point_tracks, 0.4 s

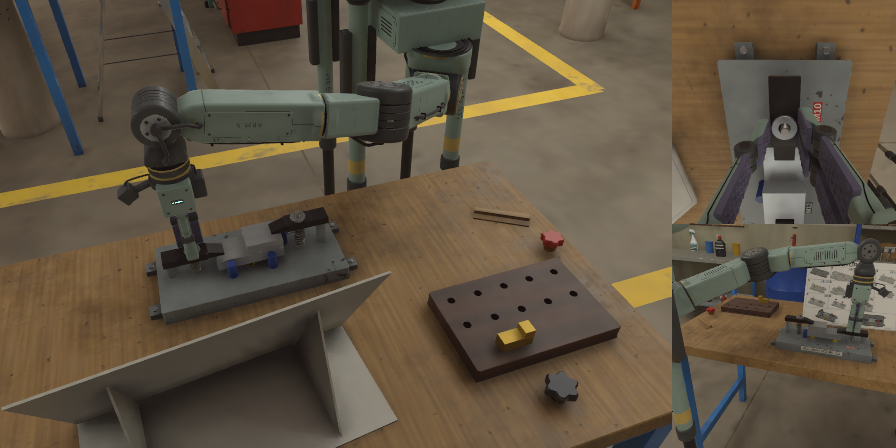R -251 33 955, 3 76 65, -31 -61 73, 29. Base. Camera 731, -2 -76 -65
0: (173.8, 185.9, 0.878)
1: (190.6, 251.2, 0.937)
2: (187.3, 233.3, 0.973)
base: (0.000, 0.000, 0.000)

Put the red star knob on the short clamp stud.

0: (174.2, 183.1, 0.874)
1: (191.5, 251.2, 0.929)
2: (187.4, 229.0, 0.973)
